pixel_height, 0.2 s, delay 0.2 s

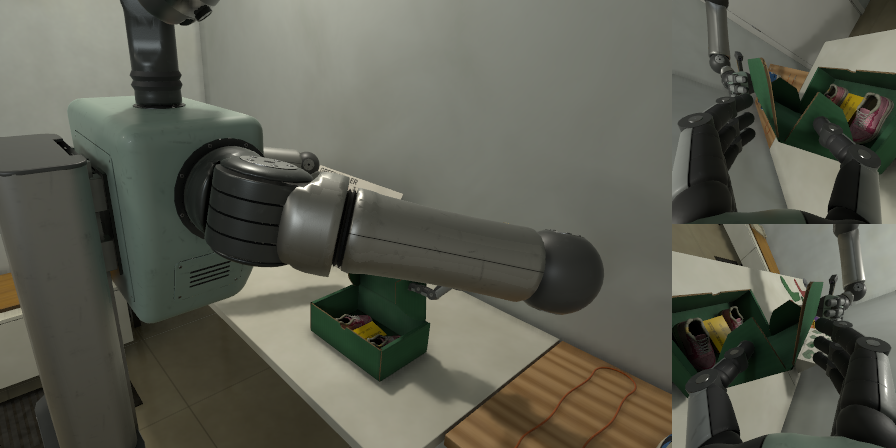R 191 468 900, -77 29 57, 4 -87 49, 70, tips 0 -45 145, 23 43 146, 0 43 147, -23 43 147. L 66 464 1047, 46 27 -85, -49 87 2, 69, tips 0 44 145, 23 -43 147, 0 -43 147, -23 -43 147. Base. Camera 702, 1 38 93, 100 -2 0

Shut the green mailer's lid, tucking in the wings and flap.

R405278215522499476499t500502500i500500500m500500500r500501500 L347247218522500475499t500498500i500500500m500500500r500500500 B500500500
